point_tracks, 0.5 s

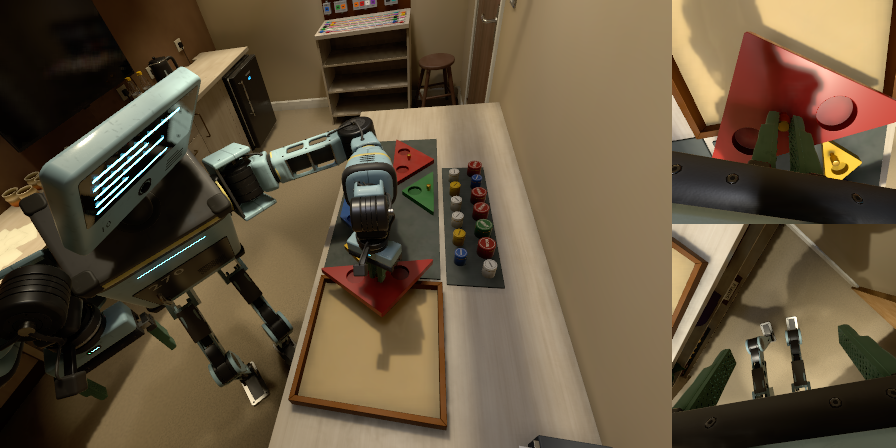R -339 240 550, 17 69 70, -76 54 -34, 110. L 99 122 783, 16 68 71, -81 -32 49, 13. Base. Camera 767, -17 -69 -70
0: (83.7, 333.0, 0.465)
1: (170.7, 339.2, 0.572)
2: (95.5, 392.7, 0.527)
10: (372.3, 241.6, 0.697)
11: (370.4, 270.9, 0.791)
12: (382.3, 276.3, 0.774)
base: (0.000, 0.000, 0.000)

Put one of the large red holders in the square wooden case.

0: (83.7, 332.8, 0.465)
1: (170.7, 339.0, 0.572)
2: (95.5, 392.5, 0.527)
10: (368.9, 260.4, 0.705)
11: (370.5, 288.0, 0.795)
12: (376.7, 292.6, 0.784)
